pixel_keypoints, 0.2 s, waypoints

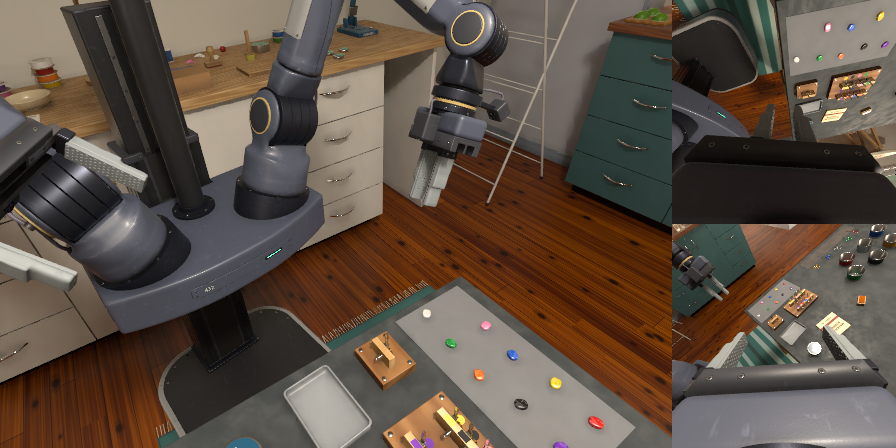R -211 -2 357, 86 43 27, -14 72 -68, 110. L 133 -45 600, -25 92 29, 34 37 -87, 27. Camera 527, -6 -80 -60

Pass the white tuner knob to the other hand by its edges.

R127399499300425499221583500 L606440468591560515587533513
